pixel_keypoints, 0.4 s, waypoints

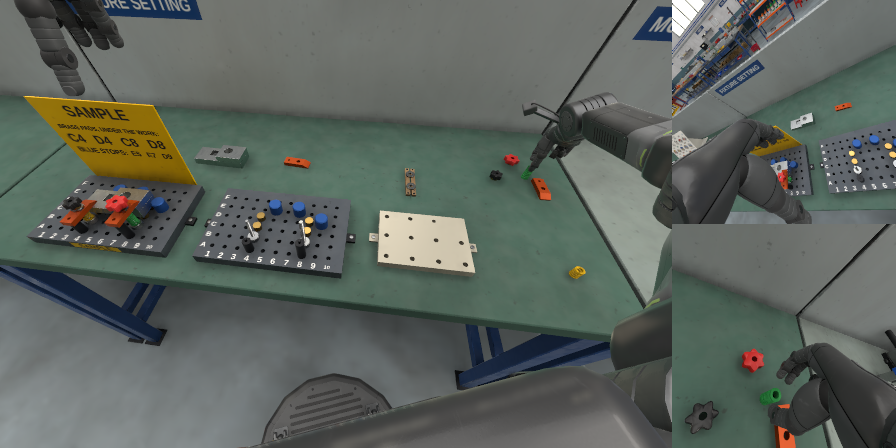R 557 -173 754, -1 61 79, 60 -63 49, 36, tips 15 22 124, 24 73 126, 6 73 125, -10 41 66, -21 39 60. L -254 -174 280, 0 62 79, 21 77 -60, 96, tips 15 12 123, 21 -106 124, 4 -106 125, -13 -107 122, -28 -104 102. Base. Head -12 51. Camera 543, 0 -62 -79

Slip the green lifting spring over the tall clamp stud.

R720360523691422524695408517t500505500i500492500m500494500r500500500l500499500 L140075502235286501273219501 B500500500
